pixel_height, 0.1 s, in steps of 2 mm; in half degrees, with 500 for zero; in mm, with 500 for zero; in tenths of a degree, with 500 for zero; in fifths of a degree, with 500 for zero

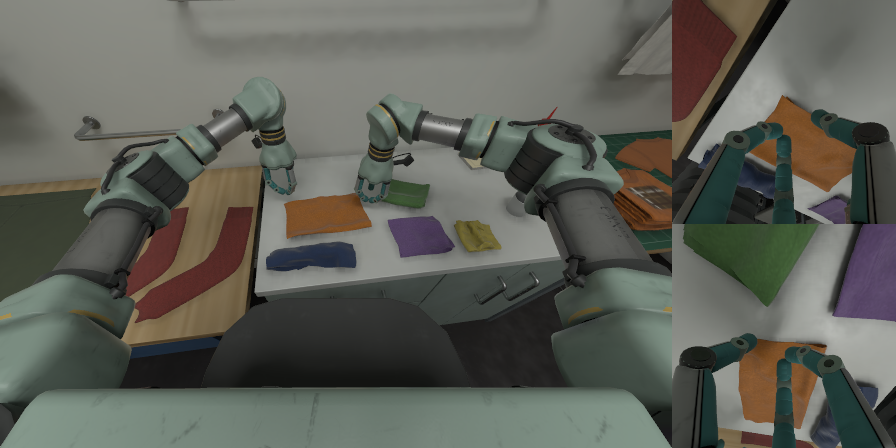R 98 469 469, -5 100 5, -23 3 -97, 25, tips 0 -43 147, 8 5 147, -8 5 147. L -148 455 487, 3 99 -10, 20 9 98, 26, tips 0 43 147, 8 -5 147, -8 -5 147. Base. Head 0 52. Camera 951, 0 79 62, 100 0 0

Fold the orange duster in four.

R368197246501514502501i501501500m500500500 L286186251503511498499t500500500i500500500m499499500 B500500500
